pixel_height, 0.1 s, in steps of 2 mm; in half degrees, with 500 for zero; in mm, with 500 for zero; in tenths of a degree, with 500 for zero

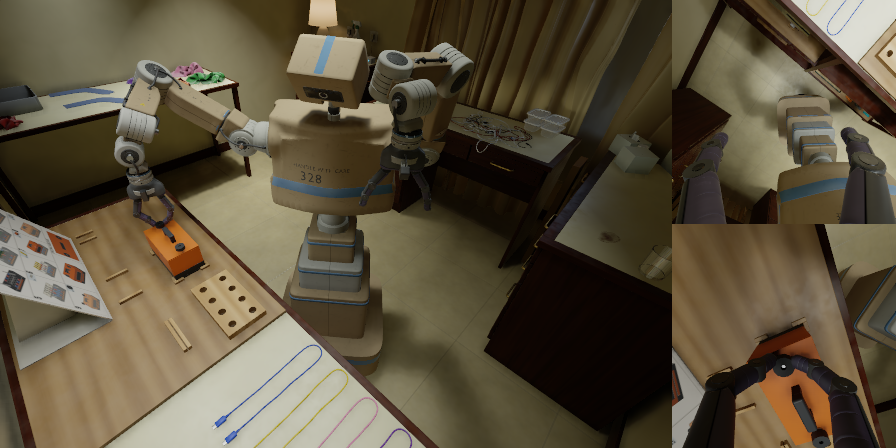R -522 639 772, -1 100 1, 95 0 32, 15, tips 0 -16 145, 0 15 145. L 147 442 615, 0 100 0, -100 0 9, 126, tips 0 75 146, 0 -74 147. Base. Camera 1556, 1 64 77, 100 -2 0

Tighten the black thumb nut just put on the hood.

R158220460499520500486t500525487i500466480 L395202557500500500500 B500500500
